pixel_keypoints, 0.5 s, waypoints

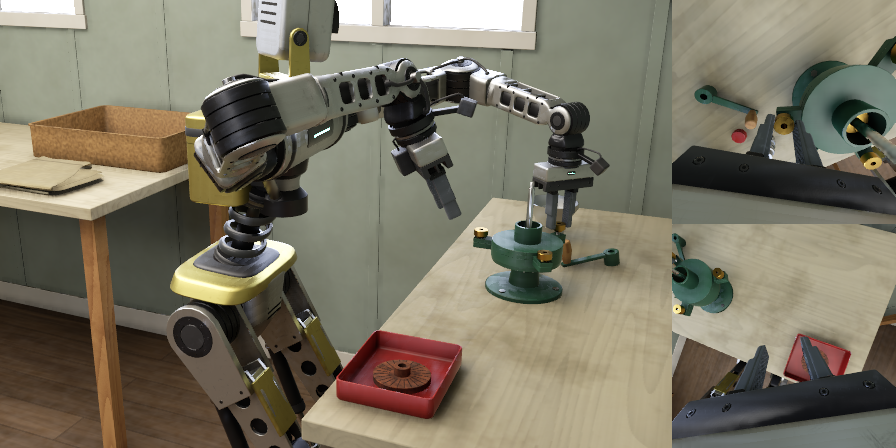R 171 -30 1216, 42 84 36, 16 32 -93, 46. L 448 -5 1585, 0 95 32, -94 11 -33, 27. Base. Camera 1425, 0 -95 -32

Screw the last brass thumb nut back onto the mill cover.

R580368500 L726409500711497505728496496 B500500500
